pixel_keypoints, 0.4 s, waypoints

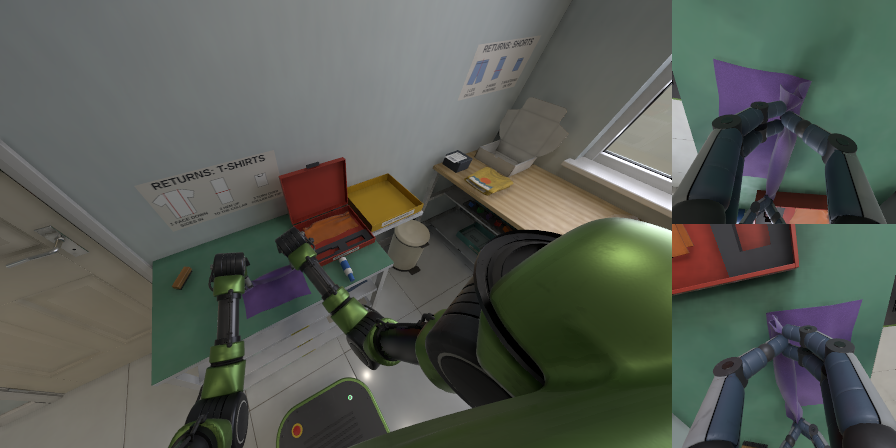R -162 154 887, 0 66 75, 39 69 -61, 0, tips 0 -4 143, 12 7 146, -12 4 145. L -332 218 832, 0 66 75, -51 -65 57, 0, tips 0 6 143, 12 -6 145, -12 -7 144. Base. Camera 1615, 0 -66 -75

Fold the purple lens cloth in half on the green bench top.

R458549517462570515463577515t500504498i500495498m500497499 L406581518415598519416608512t500496499i500505498m500503499 B500500500
